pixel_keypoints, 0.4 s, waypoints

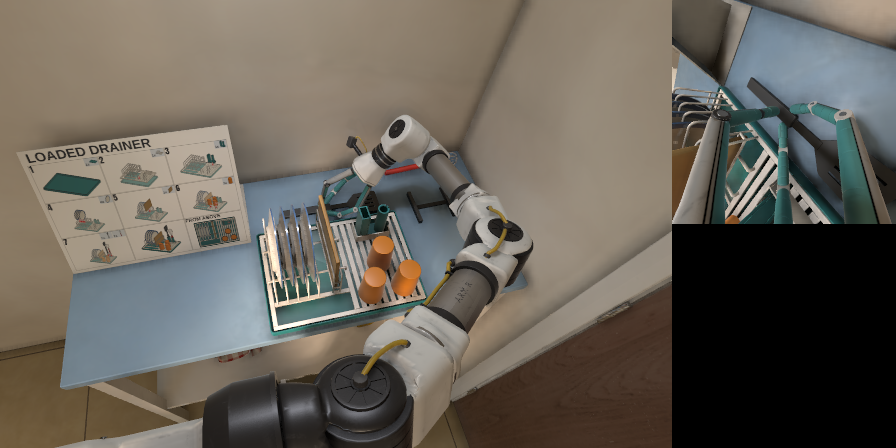R -28 -49 1075, -66 52 54, 72 22 66, 22, tips 0 -15 198, 16 8 199, -17 8 199. Base. Camera 899, 5 -54 -84

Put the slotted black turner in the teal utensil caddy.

R519433500486470506491472493t500516494i475487490m525488490 B500500500
